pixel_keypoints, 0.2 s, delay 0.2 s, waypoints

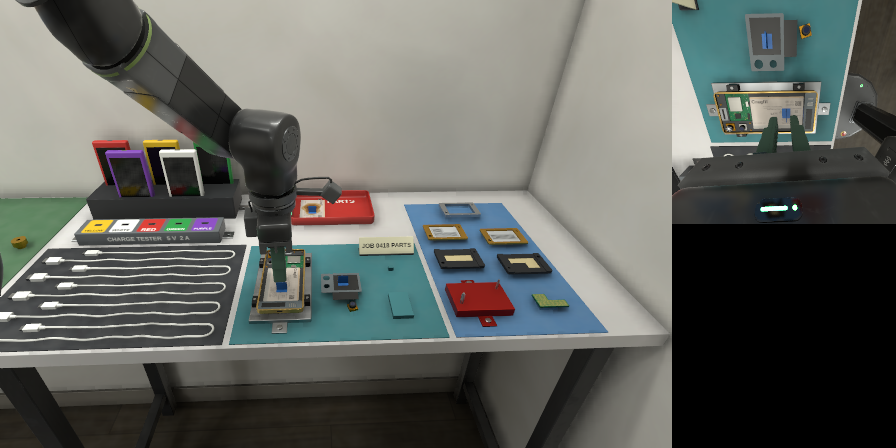R -93 75 649, -1 85 53, 12 53 -84, 17. Base. Camera 472, 1 -85 -53

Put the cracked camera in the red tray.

R434453540434537531445553541 B500500500
